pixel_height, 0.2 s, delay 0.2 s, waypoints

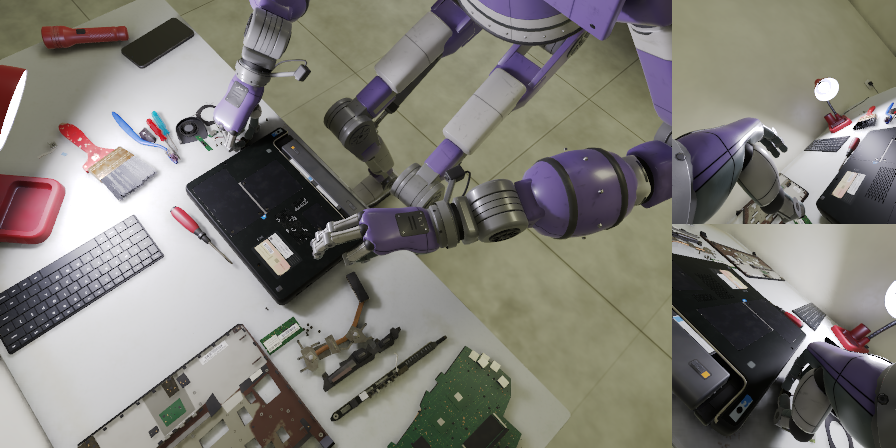R -125 791 580, 0 100 0, -61 0 -79, 0, tips 17 35 106, 19 56 108, 7 45 65, -10 43 57. L 57 638 283, -60 79 -12, 77 61 16, 71, tips 15 -4 125, 24 -89 126, 7 -90 125, -10 -40 66. Base. Camera 788, 7 89 45, 100 -8 0

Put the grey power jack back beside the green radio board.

R243143000499500500503t500497500i500503500m500499500r500499500 L340249151500500500501t500500500m500500500r500500500 B500500500
